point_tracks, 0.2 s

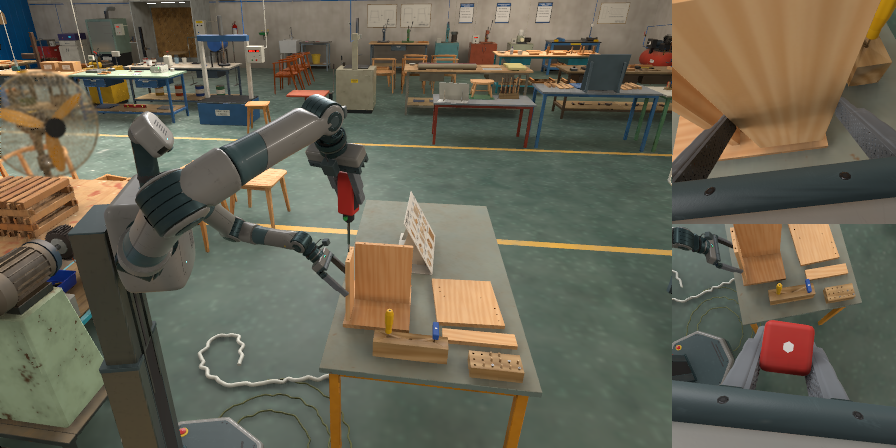R 37 -69 1138, 25 58 77, 88 20 -44, 42. L 47 245 1903, 72 67 19, -17 43 -88, 128. Base. Camera 1220, -1 -90 -44
0: (337.9, 161.4, 1.045)
1: (338.9, 192.8, 1.151)
2: (361.3, 197.3, 1.124)
10: (325.4, 263.6, 1.881)
11: (343.7, 293.0, 1.838)
12: (349.1, 273.2, 1.969)
base: (0.000, 0.000, 0.000)

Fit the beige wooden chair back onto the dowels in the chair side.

0: (337.6, 160.9, 1.045)
1: (340.5, 192.8, 1.149)
2: (359.3, 196.4, 1.126)
10: (325.1, 262.7, 1.879)
11: (343.0, 292.3, 1.837)
12: (348.5, 272.6, 1.968)
